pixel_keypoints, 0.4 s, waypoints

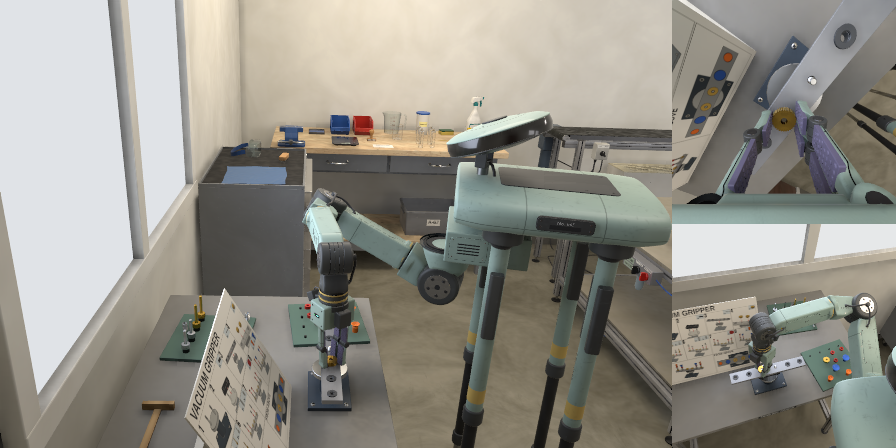R -12 300 1283, -4 93 36, 80 -19 57, 28. Base. Camera 860, 4 -93 -36

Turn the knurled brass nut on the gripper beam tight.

R496627500486706491501686509 B500500500
